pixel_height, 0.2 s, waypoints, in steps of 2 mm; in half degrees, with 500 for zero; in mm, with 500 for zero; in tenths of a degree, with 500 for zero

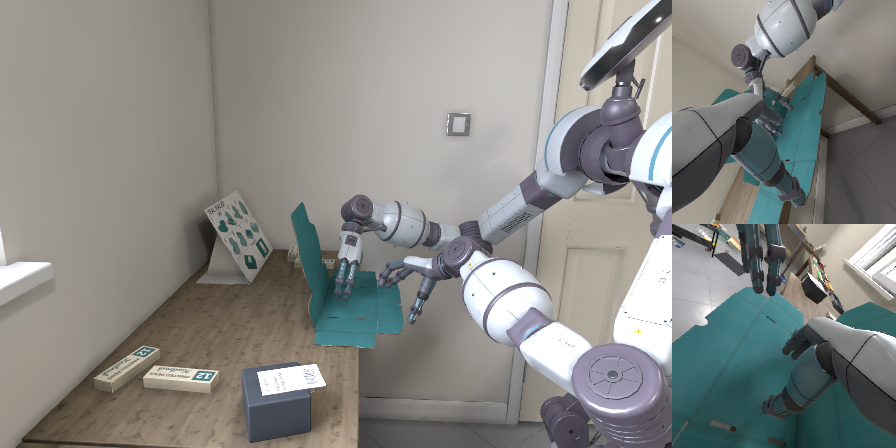R 38 518 1315, -15 99 -2, -17 -4 -98, 90, tips 28 2 153, 30 113 155, 6 113 154. L 175 483 1149, -48 87 14, 38 34 -86, 119, tips 21 13 152, 30 -130 154, 6 -130 154. Base. Camera 1333, 0 24 97, 100 -1 0

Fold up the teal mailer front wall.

R346284407500495499500t494500500i500500500m500500500 L408299421482518521500t499500500i500500500 B500500500
